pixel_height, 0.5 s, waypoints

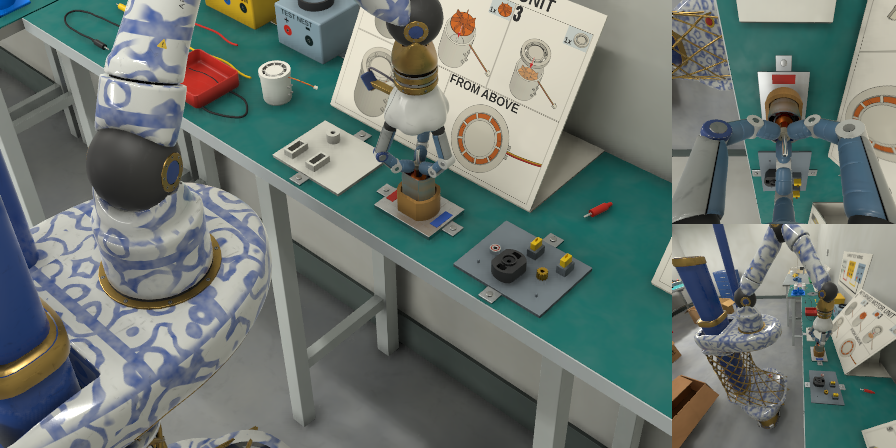R 55 948 1151, 1 100 1, 97 -1 26, 10, tips 0 -13 132, 12 6 132, -11 6 132. Base. Camera 1031, -5 67 74, 100 7 0

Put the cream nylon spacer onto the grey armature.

R417167083500498499511t500493500i506504500m493504500 B500500500
